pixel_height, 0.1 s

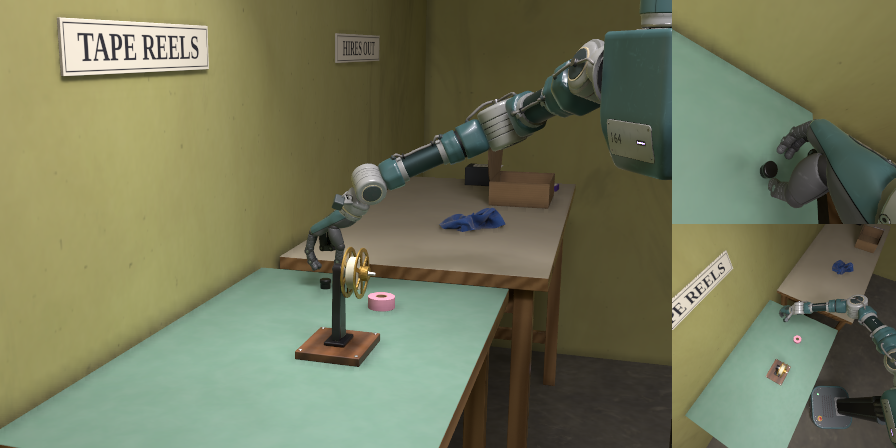R -24 486 1840, 0 100 0, -86 1 52, 35, tips 15 21 124, 24 72 125, 6 72 125, -10 40 66, -21 40 59. Base. Camera 541, 0 21 98, 100 0 0

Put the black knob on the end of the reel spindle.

R325272036500500500501t500500500i500501500m500499500r500500500l499500500 B500500500
